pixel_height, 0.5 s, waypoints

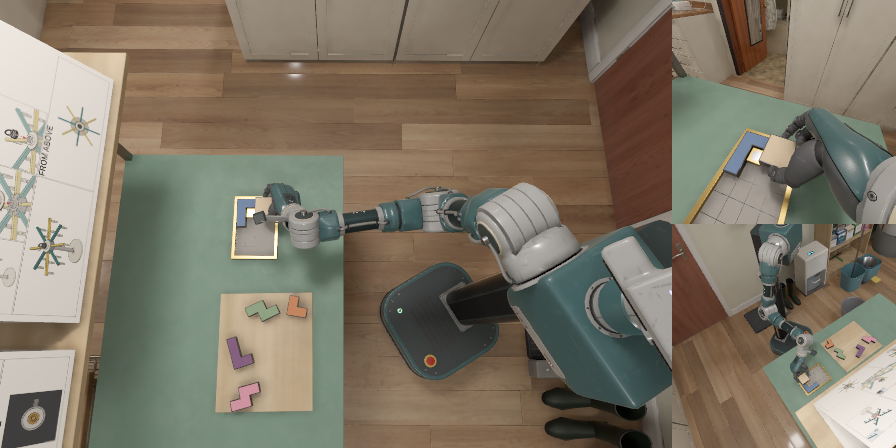R -182 1132 335, -53 85 -1, -1 1 100, 31, tips 16 15 125, 15 76 125, 6 45 63, -11 43 56, -22 42 51. Base. Camera 1172, 0 97 24, 100 0 0

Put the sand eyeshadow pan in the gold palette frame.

R266206028500500500485t499509499i500491499m500500500r500500500l500500500 B500500500
